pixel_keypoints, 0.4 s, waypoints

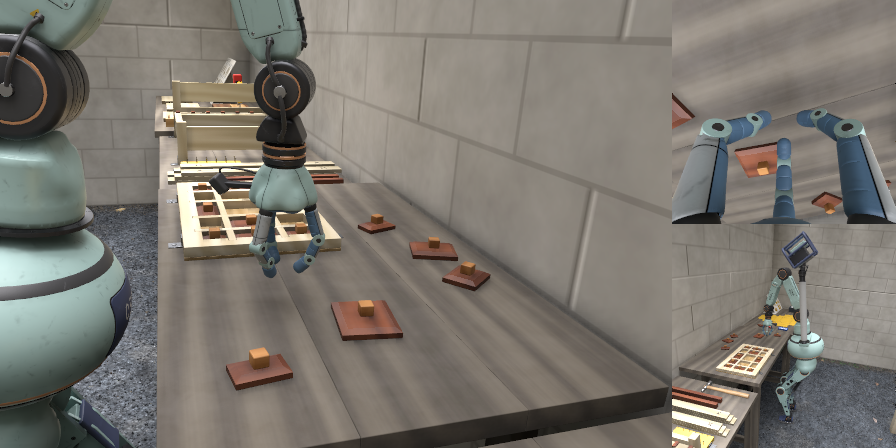R -80 56 825, -6 93 36, 52 -28 81, 34, tips 0 -25 146, 22 13 146, -22 13 147. Base. Camera 388, 4 -95 -32

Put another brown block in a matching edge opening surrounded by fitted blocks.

R425488296406636310444623293t500500500i500500500m500500500 B500500500
